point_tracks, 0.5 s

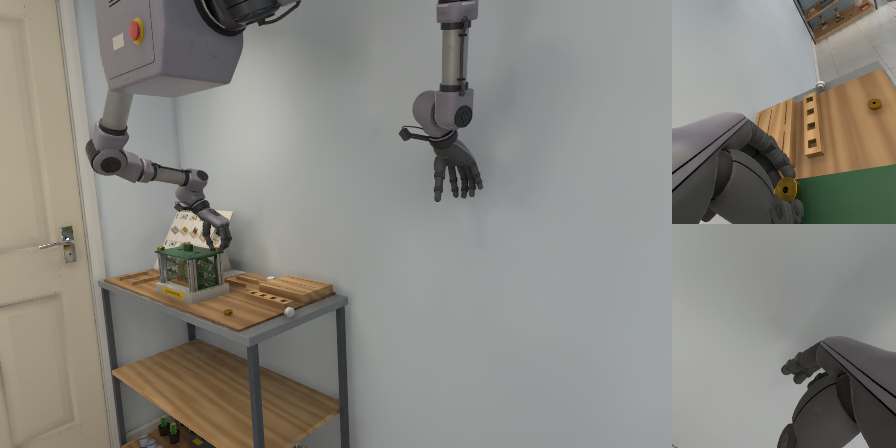R 277 -71 1036, 4 99 14, 66 -13 74, 96, tips 15 -12 123, 26 105 124, 5 106 125, -16 106 122, -40 102 103. L -416 81 1482, 3 99 15, -97 -1 26, 19, tips 16 -30 124, 22 -64 125, 5 -64 125, -12 -43 56, -28 -40 51. Base. Camera 453, -4 -99 -14
0: (448.5, 144.1, 1.019)
1: (436.9, 195.9, 0.993)
2: (458.9, 192.1, 1.079)
3: (0.015, -0.012, 0.123)
4: (0.026, 0.105, 0.124)
5: (0.005, 0.106, 0.125)
6: (-0.016, 0.106, 0.122)
7: (-0.040, 0.102, 0.103)
10: (213.4, 212.1, 1.464)
11: (211.0, 246.0, 1.487)
12: (220.9, 246.3, 1.477)
13: (0.016, -0.030, 0.124)
14: (0.022, -0.064, 0.125)
15: (0.005, -0.064, 0.125)
16: (-0.012, -0.043, 0.056)
17: (-0.028, -0.040, 0.051)
base: (0.000, 0.000, 0.000)

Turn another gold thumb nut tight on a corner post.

0: (448.7, 143.9, 1.019)
1: (437.2, 195.8, 0.993)
2: (459.1, 192.0, 1.079)
10: (213.6, 211.3, 1.467)
11: (215.7, 244.5, 1.502)
12: (216.7, 246.4, 1.465)
13: (0.016, -0.029, 0.124)
14: (0.022, -0.065, 0.125)
15: (0.005, -0.065, 0.125)
16: (-0.012, -0.042, 0.056)
17: (-0.027, -0.040, 0.051)
